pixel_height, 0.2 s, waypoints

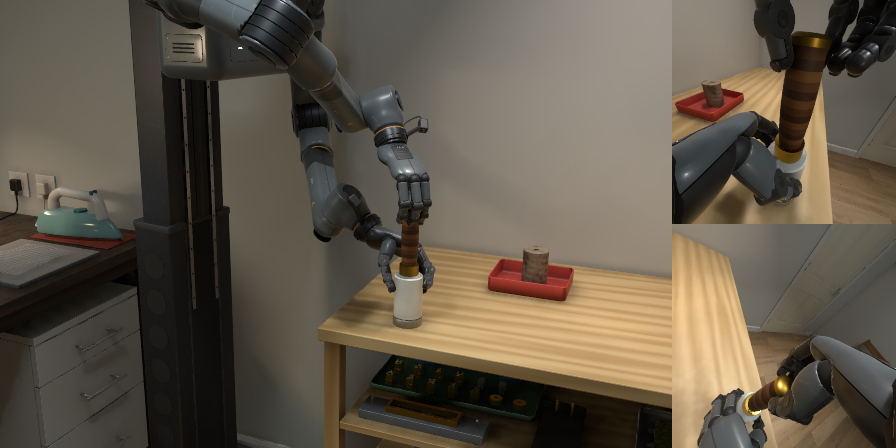R 145 374 1375, 1 100 0, 34 0 -94, 30, tips 17 22 124, 26 69 125, 6 69 125, -14 64 121. L 143 519 1380, 10 74 -67, -99 0 -15, 48, tips 17 -15 123, 26 -79 125, 6 -81 125, -15 -73 121. Base. Camera 601, 0 28 96, 100 0 0

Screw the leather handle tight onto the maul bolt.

R410213227500442500506t500498500i501503500m500504500r499508500 L407284081500500500485t504470493i500517497m500512497r498501500 B500500500
